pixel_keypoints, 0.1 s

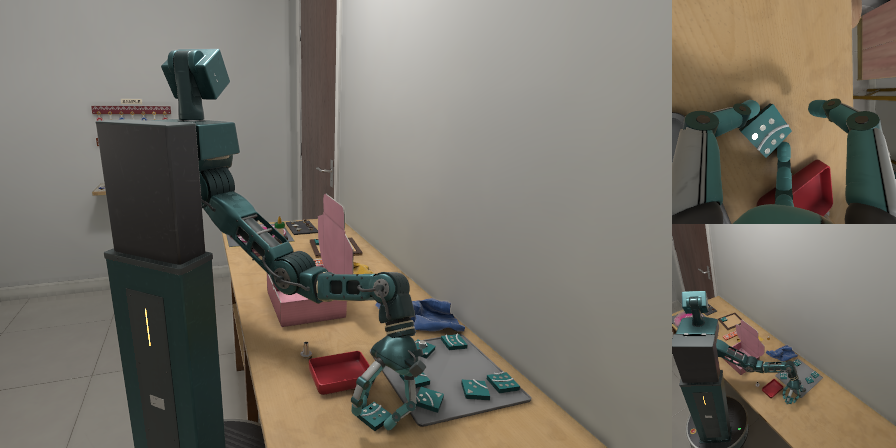R 67 365 835, -46 88 -13, -87 -41 28, 66, tips 0 -41 153, 36 21 152, -35 20 153. Base. Camera 1420, 2 -96 -29

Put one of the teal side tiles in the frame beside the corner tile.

R560693501554795500513759502t500500500i500500501m500500500 B500500500
